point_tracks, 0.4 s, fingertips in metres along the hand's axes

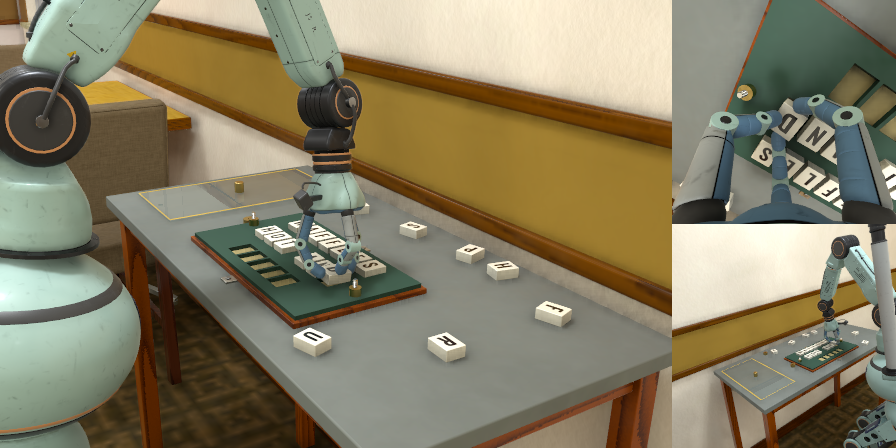R 1 69 1164, 4 99 12, -51 -8 85, 26, tips 0 -11 140, 25 5 144, -25 6 145. Base. Camera 498, 0 -94 -34
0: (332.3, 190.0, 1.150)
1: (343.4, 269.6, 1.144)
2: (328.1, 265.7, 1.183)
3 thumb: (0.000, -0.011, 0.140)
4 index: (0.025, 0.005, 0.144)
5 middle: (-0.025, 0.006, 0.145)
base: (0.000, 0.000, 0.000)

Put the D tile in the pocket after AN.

0: (322.9, 193.7, 1.158)
1: (342.8, 271.3, 1.144)
2: (326.3, 269.8, 1.190)
3 thumb: (0.000, -0.016, 0.140)
4 index: (0.028, 0.007, 0.145)
5 middle: (-0.029, 0.008, 0.145)
